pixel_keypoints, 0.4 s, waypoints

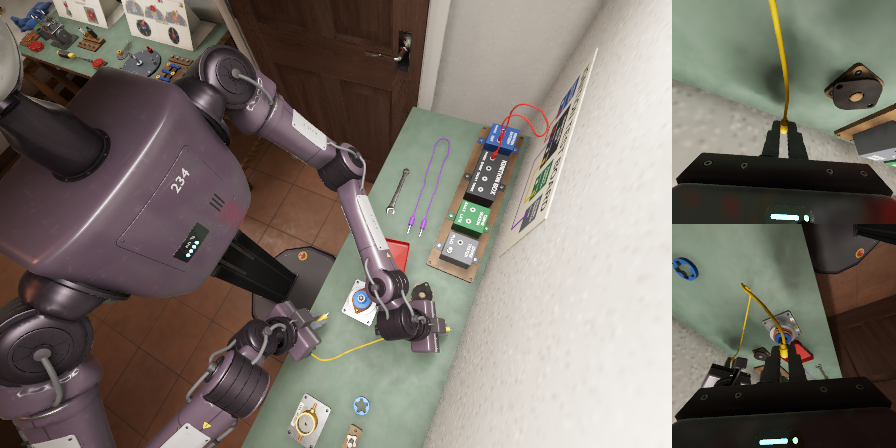R -40 222 706, 50 7 87, -65 -63 42, 10. L 265 262 765, 68 30 68, 2 -92 38, 10. Base. Camera 1759, -16 -38 -91

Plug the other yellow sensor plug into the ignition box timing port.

R471679474509665466503659466 L589612460612622458608633471 B500500500
